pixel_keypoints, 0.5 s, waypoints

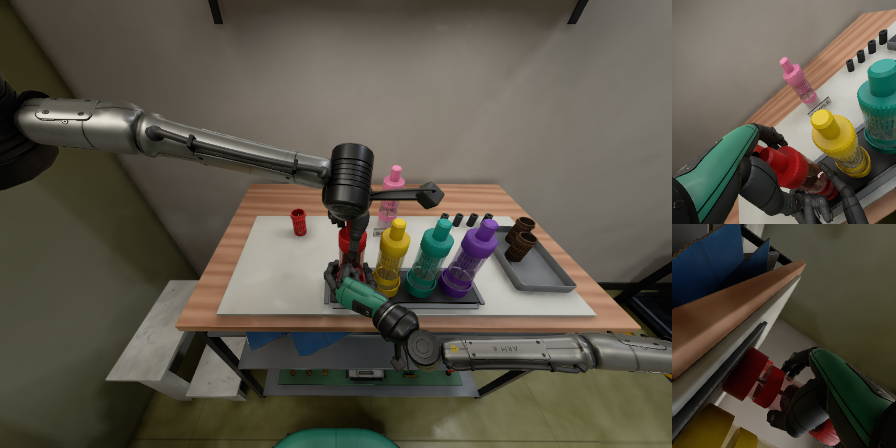R 35 102 522, 0 -57 82, -100 0 1, 50, tips 15 15 124, 23 80 125, 6 80 125, -10 43 56, -22 41 51. L 35 27 459, -2 74 67, -8 67 -74, 70, tips 15 -5 124, 23 -89 126, 6 -89 126, -10 -40 66, -22 -39 60. Base. Head 0 38. Camera 522, 0 -75 -67

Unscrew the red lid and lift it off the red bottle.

R517632500526563500502563500t504544484i498477495m500478493r500499500l500500500 L520444500496532533535507469t500501500i500500500m500500500r500500499l500500500 B500500500
